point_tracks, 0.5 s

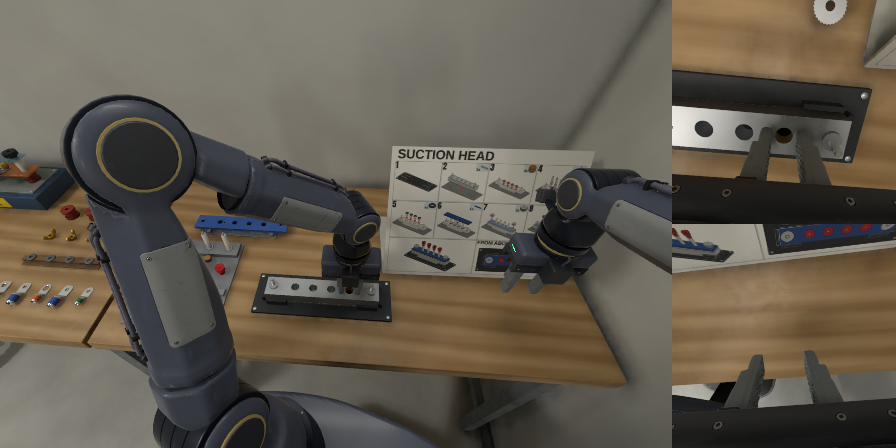R 337 112 559, 0 67 75, 100 5 -4, 40. L 29 139 663, 0 67 74, 100 5 -5, 24. Base. Camera 631, 0 -67 -74
0: (554.5, 243.8, 0.470)
1: (502.7, 283.4, 0.561)
2: (536.2, 285.2, 0.558)
10: (350.6, 254.1, 0.574)
11: (358.6, 287.7, 0.662)
12: (338.5, 286.5, 0.664)
base: (0.000, 0.000, 0.000)

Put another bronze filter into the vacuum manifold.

0: (554.5, 243.8, 0.470)
1: (502.7, 283.3, 0.561)
2: (536.2, 285.2, 0.558)
10: (326.0, 235.9, 0.555)
11: (338.5, 273.1, 0.642)
12: (316.4, 271.8, 0.645)
